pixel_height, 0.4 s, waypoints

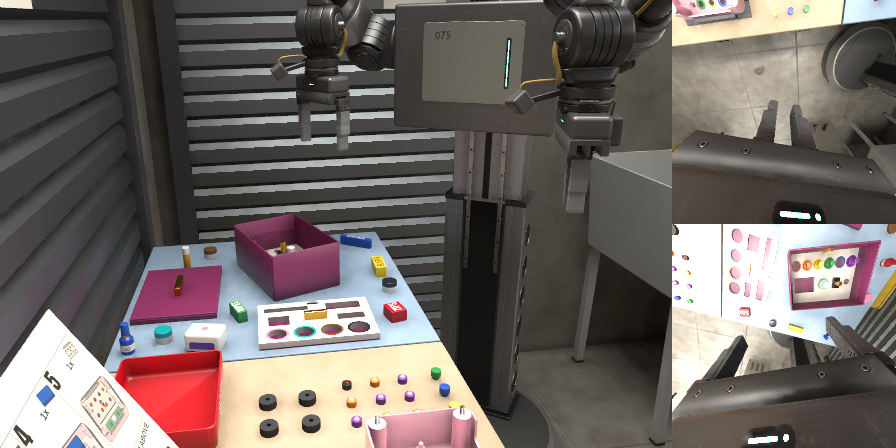R -29 223 1127, 0 100 0, -61 0 80, 110. L 312 238 750, 1 100 1, 19 -1 98, 19. Base. Camera 553, -1 33 94, 100 2 0

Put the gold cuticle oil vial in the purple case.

R297155293500527500453 B500500500
